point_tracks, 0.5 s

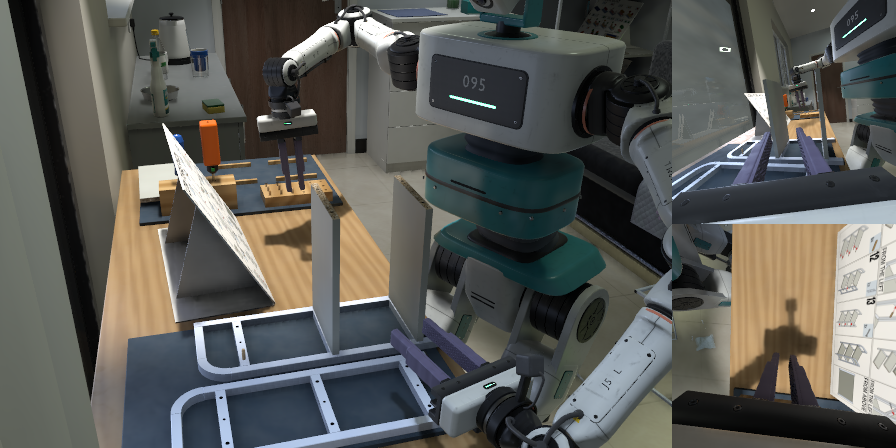R -94 -91 1458, 10 91 40, -98 16 -12, 18. L 112 158 899, -50 -40 77, 87 -21 45, 45. Base. Camera 675, 0 -90 -43
0: (287.7, 133.6, 1.410)
1: (302.4, 182.5, 1.461)
2: (286.0, 185.0, 1.456)
10: (469.5, 384.3, 0.807)
11: (431.7, 327.3, 0.914)
12: (394.9, 340.6, 0.884)
base: (0.000, 0.000, 0.000)

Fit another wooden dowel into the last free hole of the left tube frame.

0: (295.5, 125.4, 1.544)
1: (305.8, 170.6, 1.598)
2: (290.9, 172.3, 1.591)
10: (469.3, 384.4, 0.807)
11: (431.6, 327.4, 0.914)
12: (394.8, 340.7, 0.884)
